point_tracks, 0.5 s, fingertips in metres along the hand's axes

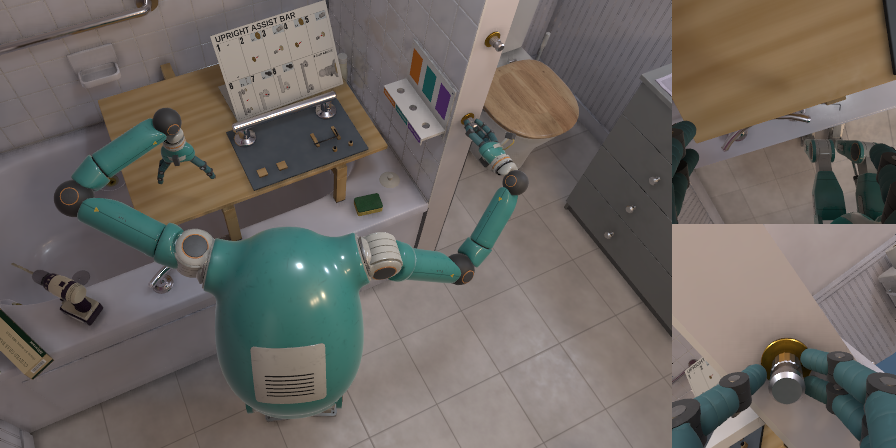R 415 -301 1734, -42 -78 46, 74 0 68, 26, tips 0 -22 146, 12 21 147, -12 21 147. L -440 -141 1671, -1 52 85, 100 -5 5, 126, tips 0 75 145, 12 -74 147, -12 -74 147. Base. Camera 2329, 2 -53 -85
0: (492.8, 152.8, 1.680)
1: (466.9, 123.2, 1.719)
2: (475.5, 124.9, 1.750)
3 thumb: (0.000, -0.022, 0.146)
4 index: (0.012, 0.021, 0.147)
5 middle: (-0.012, 0.021, 0.147)
10: (176.0, 148.9, 1.569)
11: (210.2, 173.8, 1.675)
12: (159.9, 176.0, 1.668)
13 thumb: (0.000, 0.075, 0.145)
14 index: (0.012, -0.074, 0.147)
15 middle: (-0.012, -0.074, 0.147)
base: (0.000, 0.000, 0.000)

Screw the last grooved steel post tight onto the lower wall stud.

0: (492.4, 152.9, 1.681)
1: (464.3, 128.4, 1.739)
2: (477.4, 120.0, 1.732)
4 index: (0.012, 0.020, 0.147)
